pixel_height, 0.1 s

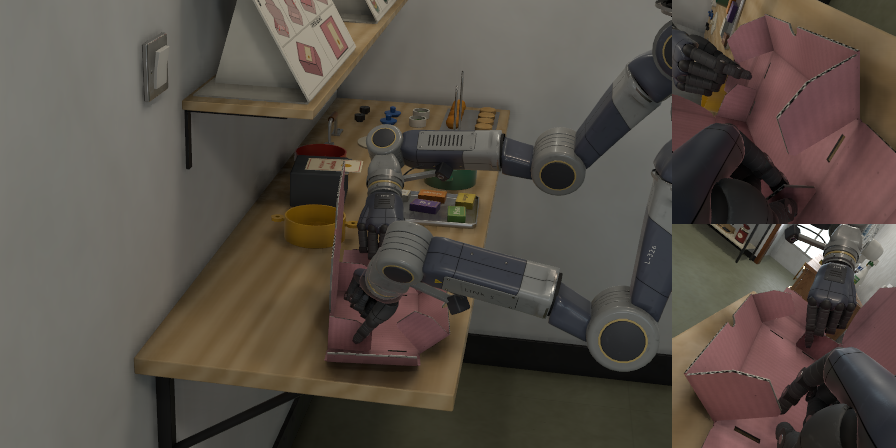R 110 759 1729, 2 96 -28, -10 -27 -96, 0, tips 10 46 120, 17 68 126, 7 46 65, -9 32 75, -20 33 68. L 54 769 1514, -43 90 10, -22 1 -98, 0, tips 13 -45 123, 16 -56 125, 6 -46 63, -10 -43 56, -22 -41 51. Base. Camera 799, 1 36 93, 100 -2 0

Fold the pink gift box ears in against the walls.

R398263057496498499508t504485504i498498499m499498507r499505494l499503495 L361343018499500498501t508463476i510542473m500500500r500500500l500500500 B500500500
